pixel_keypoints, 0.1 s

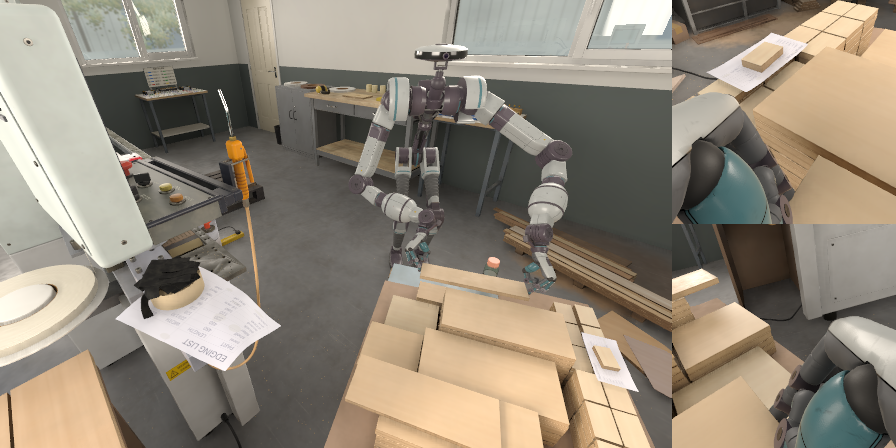R 414 208 1482, 24 96 -14, -95 20 -24, 0, tips 30 55 100, 29 72 157, 8 55 93. L 839 286 1325, -43 83 36, -50 -55 67, 0, tips 29 -55 100, 25 -67 156, 9 -55 93. Base. Camera 1461, -3 -85 -52

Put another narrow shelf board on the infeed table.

R575517478584551479580554478t500500500i501468487m500500500 L701550490681580490685584490t500500500i506534485m500501501 B500500500
